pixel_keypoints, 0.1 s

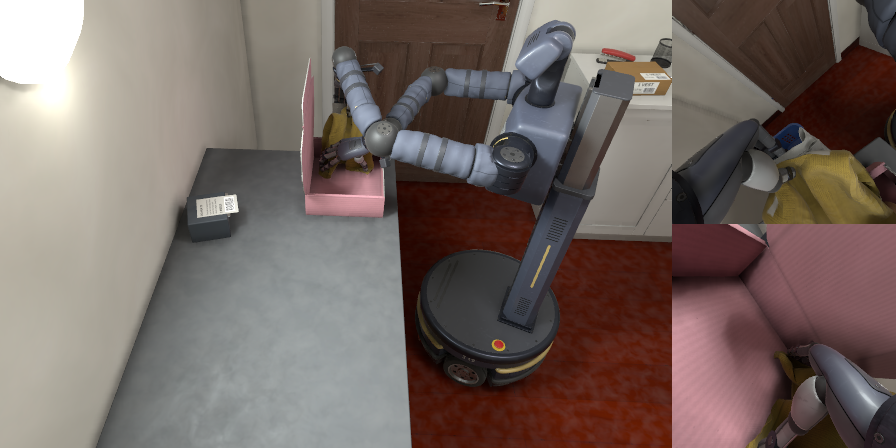R 25 -179 1689, -17 46 87, -98 -3 -18, 96, tips 15 -24 116, 21 117 119, 4 118 118, -13 119 114, -28 114 95. L 46 -373 1718, -3 85 53, -13 52 -85, 2, tips 15 -33 125, 21 -50 125, 3 -50 127, -13 -47 122, -28 -49 109. Base. Camera 1879, 1 -71 -70

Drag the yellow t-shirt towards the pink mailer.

R515384502t500497497i500504496m500503499r500502498l499504497 L515277500512332502513330497t503475491i499512495m502507496r500500500l500499500 B500500500
